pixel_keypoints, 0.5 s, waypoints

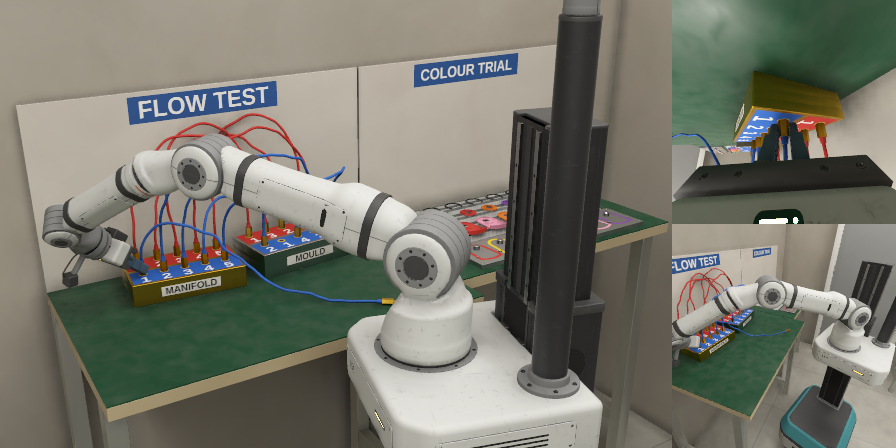R -425 93 1662, 45 40 80, -81 -20 55, 14. Base. Camera 1532, -2 -94 -35

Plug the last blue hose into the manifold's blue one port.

R265529499311565496296557501 B500500500
